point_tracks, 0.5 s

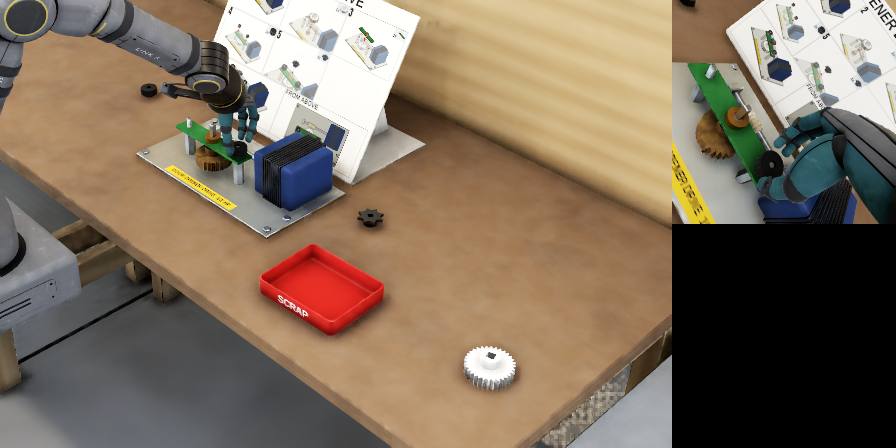R -161 -136 1844, -3 81 58, 44 -51 74, 35, tips 13 15 104, 20 63 106, 6 63 105. Base. Camera 1058, 2 -81 -58
0: (235.7, 75.4, 1.775)
1: (228.5, 147.9, 1.824)
2: (245.3, 132.8, 1.864)
3: (0.013, 0.015, 0.104)
4: (0.020, 0.063, 0.106)
5: (0.006, 0.063, 0.105)
base: (0.000, 0.000, 0.000)

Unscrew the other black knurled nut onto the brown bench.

0: (235.4, 75.5, 1.773)
1: (221.6, 143.5, 1.833)
2: (252.8, 137.0, 1.852)
3: (0.012, 0.015, 0.104)
